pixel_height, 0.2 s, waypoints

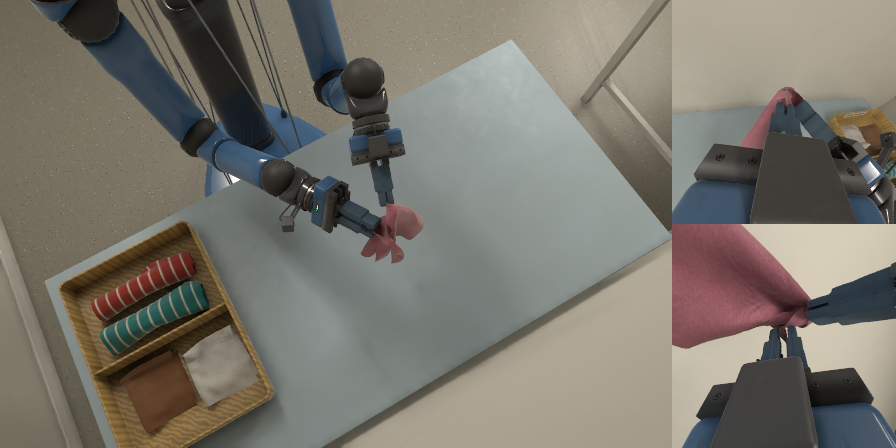R 26 920 297, 83 -18 -53, 14 -85 51, 12. L 54 890 339, 18 38 -91, -98 0 -19, 2. Base. Camera 1318, -4 95 31, 100 4 0

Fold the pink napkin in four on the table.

R370225398500500500496 L385198427500500500498 B500500500
